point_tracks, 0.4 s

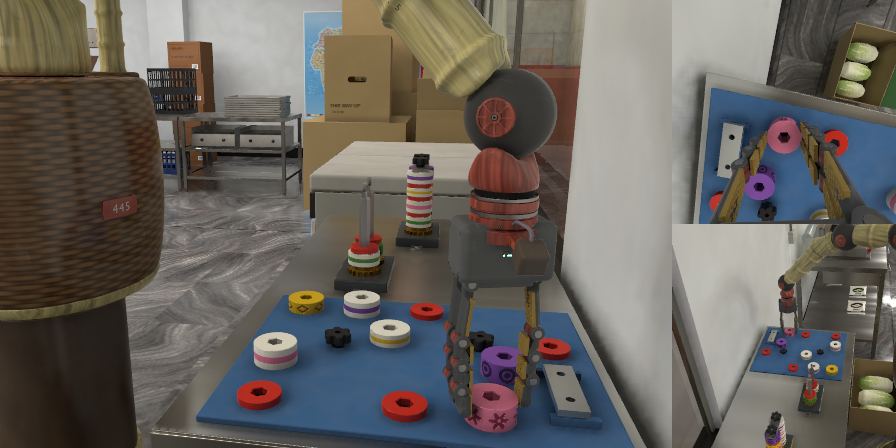R 161 168 623, 1 97 25, -100 3 -8, 52. Base. Camera 361, 0 -97 -25
0: (498.0, 275.7, 0.593)
1: (525.0, 384.2, 0.626)
2: (456.6, 387.6, 0.620)
base: (0.000, 0.000, 0.000)

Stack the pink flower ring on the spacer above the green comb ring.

0: (498.6, 260.8, 0.591)
1: (521.1, 370.8, 0.624)
2: (461.2, 373.5, 0.619)
